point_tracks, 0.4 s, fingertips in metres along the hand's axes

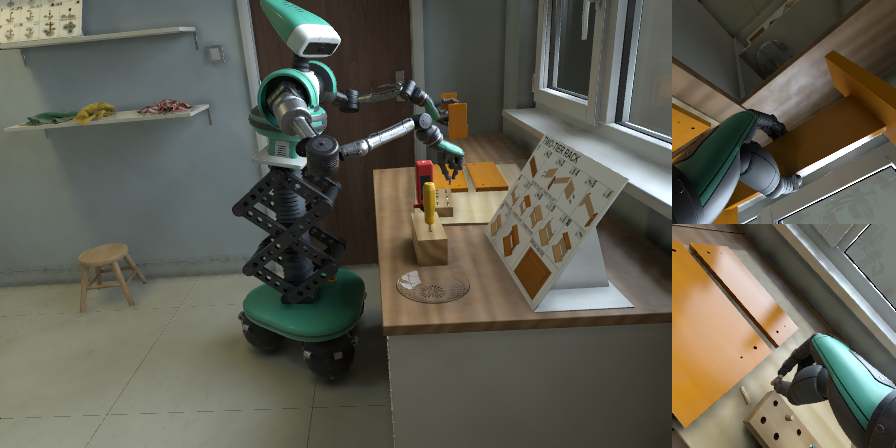R 375 -158 1634, 10 92 38, 98 -17 14, 0, tips 15 39 124, 16 59 126, 6 44 68, -10 41 60, -21 40 54. L 498 -475 2079, 100 -9 -4, -10 -92 -37, 54, tips 15 -12 124, 24 -81 125, 6 -81 125, -10 -43 56, -22 -42 51. Base. Camera 1291, -9 -93 -36
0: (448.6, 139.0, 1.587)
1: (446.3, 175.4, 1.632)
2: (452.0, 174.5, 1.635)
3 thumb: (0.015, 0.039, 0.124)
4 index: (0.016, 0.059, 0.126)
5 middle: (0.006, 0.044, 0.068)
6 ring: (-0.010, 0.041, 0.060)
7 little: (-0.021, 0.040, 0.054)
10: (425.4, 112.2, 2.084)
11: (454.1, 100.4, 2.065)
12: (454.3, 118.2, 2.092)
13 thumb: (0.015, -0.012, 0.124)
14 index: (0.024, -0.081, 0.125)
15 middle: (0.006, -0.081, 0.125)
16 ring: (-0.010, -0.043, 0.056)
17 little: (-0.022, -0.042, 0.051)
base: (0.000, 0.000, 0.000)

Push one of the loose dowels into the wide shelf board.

0: (455.4, 138.2, 1.627)
1: (453.5, 173.4, 1.674)
2: (459.0, 172.3, 1.677)
3 thumb: (0.015, 0.043, 0.123)
4 index: (0.017, 0.055, 0.125)
10: (425.4, 112.0, 2.083)
11: (454.1, 102.0, 2.067)
12: (454.2, 116.3, 2.089)
13 thumb: (0.017, -0.041, 0.119)
14 index: (0.023, -0.063, 0.122)
15 middle: (0.006, -0.064, 0.121)
16 ring: (-0.011, -0.042, 0.056)
